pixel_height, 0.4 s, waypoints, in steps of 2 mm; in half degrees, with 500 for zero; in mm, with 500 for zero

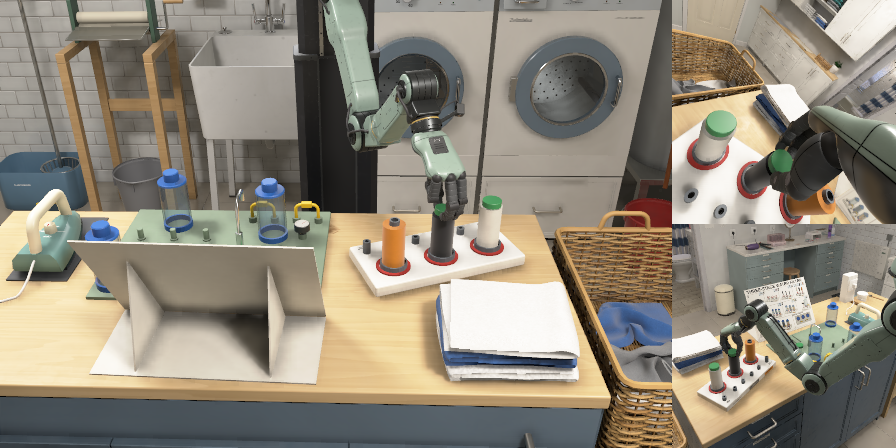R 218 711 1263, -1 100 -2, 30 -1 -95, 30, tips 19 31 148, 32 81 150, 8 80 148, -13 52 67. Camera 1725, -1 51 86, 100 2 0

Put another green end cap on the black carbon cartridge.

R443207507501503500502t500499500i500501500m501500500r500500500
